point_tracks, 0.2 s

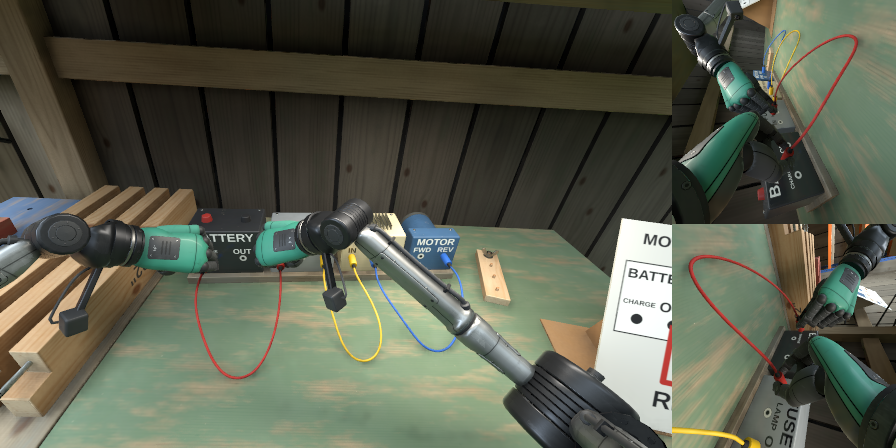R -108 77 580, -11 33 94, -99 0 -11, 4, tips 15 33 124, 16 60 125, 7 45 65, -10 42 58, -22 41 52. L -245 78 552, -6 26 96, -100 2 -6, 4, tips 15 -34 124, 16 -60 125, 7 -44 65, -10 -42 58, -22 -41 52. Base. Head -18 21. Camera 464, 6 -85 -52
0: (274.2, 247.1, 0.468)
1: (285.7, 262.4, 0.582)
2: (273.2, 262.7, 0.579)
3: (0.015, 0.033, 0.124)
4: (0.016, 0.060, 0.125)
5: (0.007, 0.045, 0.065)
6: (-0.010, 0.042, 0.058)
7: (-0.022, 0.041, 0.052)
10: (171.8, 255.4, 0.436)
11: (195.9, 265.5, 0.551)
12: (208.9, 265.2, 0.552)
13: (0.015, -0.034, 0.124)
14: (0.016, -0.060, 0.125)
15: (0.007, -0.044, 0.065)
16: (-0.010, -0.042, 0.058)
17: (-0.022, -0.041, 0.052)
base: (0.000, 0.000, 0.000)
head: (-0.315, 0.366)

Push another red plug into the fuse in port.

0: (275.3, 253.2, 0.484)
1: (285.0, 267.9, 0.598)
2: (274.6, 268.1, 0.595)
3: (0.016, 0.039, 0.123)
4: (0.017, 0.054, 0.124)
5: (0.007, 0.045, 0.064)
6: (-0.011, 0.042, 0.058)
7: (-0.021, 0.040, 0.052)
10: (171.6, 255.4, 0.436)
11: (196.8, 265.4, 0.551)
12: (207.9, 265.2, 0.552)
13: (0.016, -0.040, 0.122)
14: (0.017, -0.054, 0.124)
15: (0.007, -0.045, 0.064)
17: (-0.021, -0.041, 0.052)
